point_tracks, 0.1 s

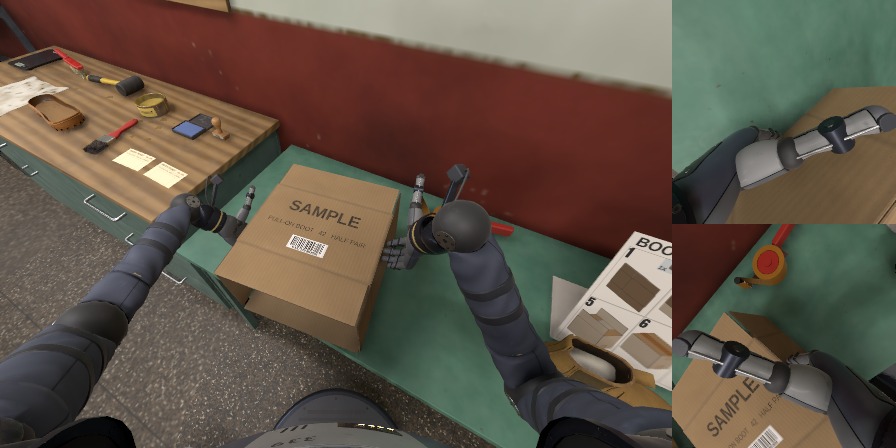R 85 22 572, -76 -8 64, 55 45 70, 96, tips 122 1 32, 22 116 120, 4 115 124, -15 113 120, -30 109 99. L -182 37 759, 96 29 4, 13 -31 -94, 96, tips 122 -1 31, 22 -114 120, 2 -112 125, -11 -117 117, -30 -109 99. Base. Head 0 52. Camera 1461, 0 -62 -79
0: (430.9, 240.2, 0.495)
1: (361.8, 221.2, 0.531)
2: (386.3, 244.3, 0.613)
3: (0.122, 0.001, 0.032)
4: (0.022, 0.116, 0.120)
5: (0.004, 0.115, 0.124)
6: (-0.015, 0.113, 0.120)
7: (-0.030, 0.109, 0.099)
10: (229.2, 223.9, 0.755)
11: (268.5, 230.5, 0.705)
12: (272.4, 241.3, 0.814)
13: (0.122, -0.001, 0.031)
14: (0.022, -0.114, 0.120)
15: (0.002, -0.112, 0.125)
16: (-0.011, -0.117, 0.117)
17: (-0.030, -0.109, 0.099)
base: (0.000, 0.000, 0.000)
head: (0.000, 0.908)

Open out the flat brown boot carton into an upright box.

0: (411.7, 236.8, 0.509)
1: (345.5, 218.0, 0.544)
2: (371.0, 241.1, 0.626)
3: (0.122, 0.000, 0.032)
5: (0.003, 0.112, 0.125)
6: (-0.016, 0.114, 0.120)
10: (230.0, 225.5, 0.763)
11: (267.1, 230.1, 0.706)
12: (273.7, 241.9, 0.814)
13: (0.122, 0.000, 0.031)
14: (0.022, -0.114, 0.121)
15: (0.003, -0.112, 0.124)
16: (-0.020, -0.123, 0.115)
17: (-0.030, -0.108, 0.099)
base: (0.000, 0.000, -0.001)
head: (0.002, 0.906)
